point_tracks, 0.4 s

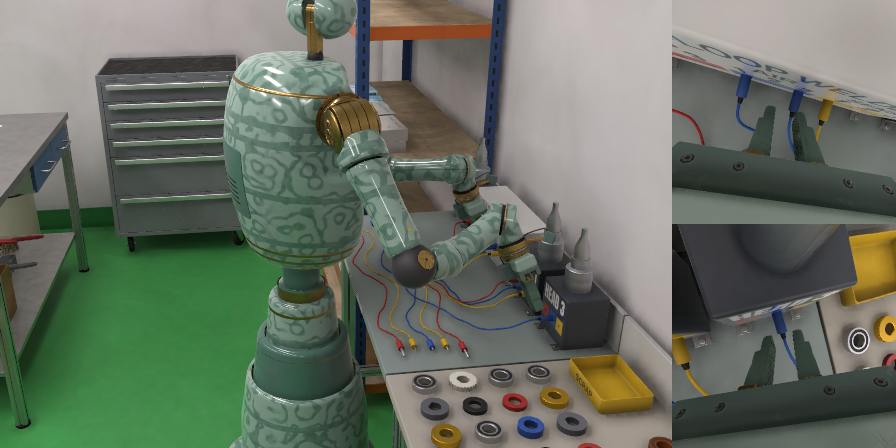R 454 182 1672, 39 92 7, 7 5 -100, 22. L 401 29 2030, 37 83 42, 20 37 -91, 22. Base. Camera 908, 0 -92 -39
0: (515.3, 254.7, 1.663)
1: (531.7, 301.6, 1.693)
2: (538.0, 304.6, 1.651)
10: (467.4, 196.7, 1.980)
11: (483.1, 236.4, 2.011)
12: (477.3, 230.6, 2.049)
base: (0.000, 0.000, 0.000)

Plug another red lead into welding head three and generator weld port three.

0: (505.8, 248.6, 1.654)
1: (521.2, 297.3, 1.678)
2: (521.9, 301.1, 1.637)
10: (452.0, 187.6, 2.004)
11: (467.3, 224.8, 2.049)
12: (458.0, 219.8, 2.083)
